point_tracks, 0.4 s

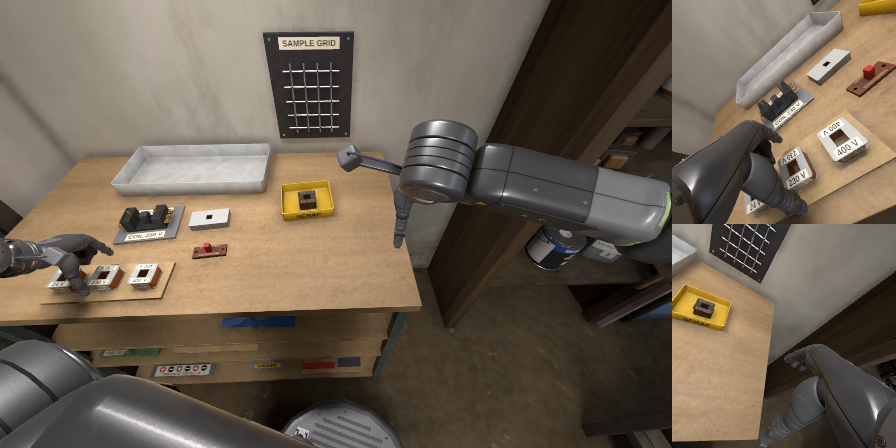R 124 -13 506, 0 66 75, 30 -71 63, 96, tips 15 -12 123, 21 106 124, 4 106 125, -13 107 122, -28 104 102. L -541 104 618, 0 67 74, 5 74 -67, 63, tips 15 6 125, 15 -99 126, 6 -44 74, -10 -40 66, -22 -39 60. Base. Camera 591, 0 -66 -75
0: (416.5, 162.5, 0.416)
1: (397.4, 239.8, 0.469)
2: (406.3, 195.8, 0.543)
3: (0.015, -0.012, 0.123)
4: (0.021, 0.106, 0.124)
5: (0.004, 0.106, 0.125)
6: (-0.013, 0.107, 0.122)
7: (-0.028, 0.104, 0.102)
10: (55.9, 235.5, 0.529)
11: (85.9, 285.4, 0.591)
12: (105.3, 254.1, 0.646)
13: (0.015, 0.006, 0.125)
14: (0.015, -0.099, 0.126)
15: (0.006, -0.044, 0.074)
16: (-0.010, -0.040, 0.066)
17: (-0.022, -0.039, 0.060)
base: (0.000, 0.000, 0.000)

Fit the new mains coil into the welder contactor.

0: (416.5, 162.5, 0.416)
1: (397.3, 239.8, 0.469)
2: (406.2, 195.9, 0.543)
10: (63.6, 241.0, 0.543)
11: (94.4, 285.5, 0.611)
12: (109.0, 260.6, 0.655)
13: (0.015, -0.006, 0.125)
14: (0.015, -0.088, 0.126)
